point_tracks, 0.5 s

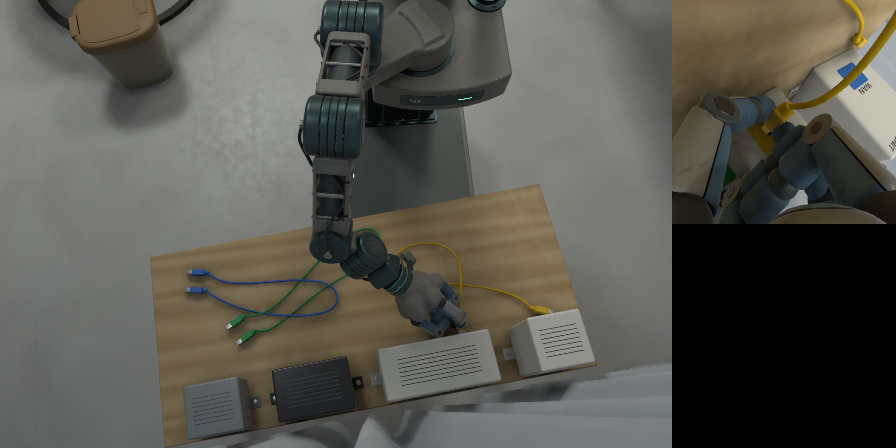R 251 201 1143, 77 54 34, 42 -2 -91, 5, tips 0 -24 161, -23 0 94, 0 0 150, 17 0 123. Base. Camera 1211, -5 -32 -95
0: (416.3, 292.6, 1.102)
1: (455.3, 321.4, 1.154)
2: (462.9, 323.1, 1.131)
3: (0.000, -0.024, 0.161)
4: (-0.023, 0.000, 0.094)
5: (0.000, 0.000, 0.150)
6: (0.017, 0.000, 0.123)
base: (0.000, 0.000, 0.000)

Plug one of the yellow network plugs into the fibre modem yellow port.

0: (413.3, 295.7, 1.107)
1: (455.9, 323.5, 1.151)
2: (461.4, 325.0, 1.133)
3: (0.000, -0.013, 0.157)
4: (-0.024, 0.000, 0.096)
5: (0.000, -0.005, 0.146)
6: (0.021, 0.000, 0.117)
